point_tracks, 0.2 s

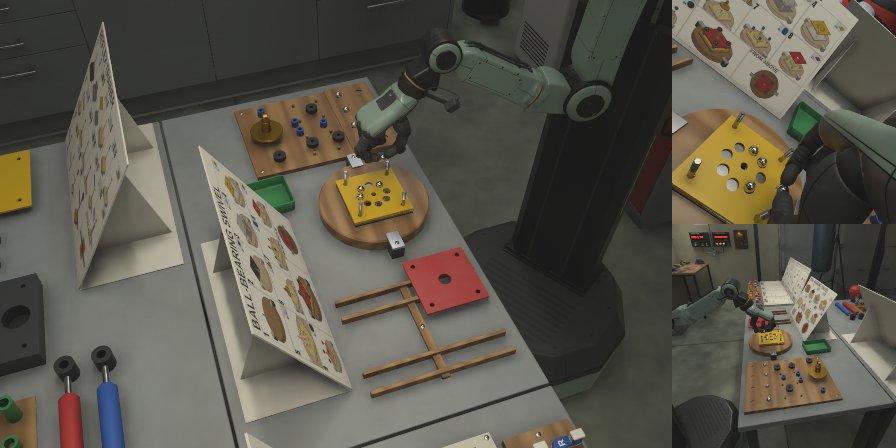R 95 -140 1435, 2 66 75, -95 24 -19, 2, tips 22 40 129, 24 68 130, 8 54 76, -13 52 67. Base. Camera 1071, -2 -66 -75
0: (381.5, 113.8, 1.345)
1: (384.5, 156.4, 1.437)
2: (374.7, 158.8, 1.433)
3: (0.022, 0.040, 0.129)
4: (0.024, 0.068, 0.130)
5: (0.008, 0.054, 0.076)
6: (-0.013, 0.052, 0.067)
base: (0.000, 0.000, 0.000)

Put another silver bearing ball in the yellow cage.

0: (385.1, 130.0, 1.320)
1: (387.3, 172.8, 1.412)
2: (378.4, 175.0, 1.408)
3: (0.022, 0.045, 0.126)
4: (0.025, 0.062, 0.127)
